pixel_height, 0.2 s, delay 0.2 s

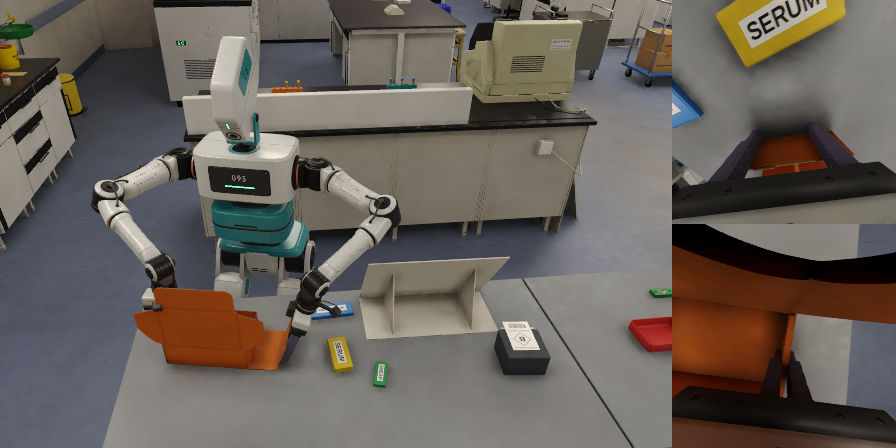R -477 1127 1092, 0 100 0, -100 0 8, 9. L -135 1146 1078, -33 94 3, -9 0 -100, 88. Base. Camera 1164, 0 55 83, 100 -1 0

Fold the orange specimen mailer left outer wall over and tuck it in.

R175335034500500500499 L278334052501500520500 B500500500
